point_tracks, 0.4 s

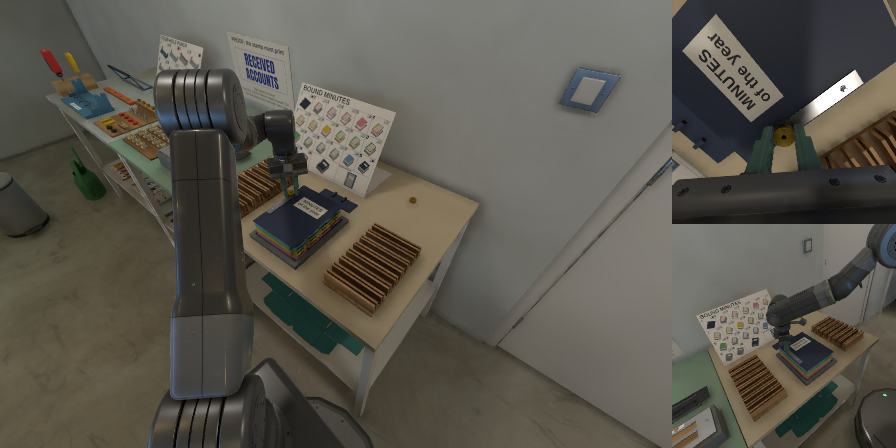R -142 -102 927, 0 70 71, -96 21 -20, 22. Base. Head -44 45. Camera 1462, 0 -70 -71
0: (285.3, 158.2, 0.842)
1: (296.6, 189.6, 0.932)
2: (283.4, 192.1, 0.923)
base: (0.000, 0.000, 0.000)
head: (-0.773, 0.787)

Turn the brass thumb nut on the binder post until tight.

0: (285.5, 158.4, 0.842)
1: (292.4, 192.2, 0.923)
2: (287.8, 189.8, 0.931)
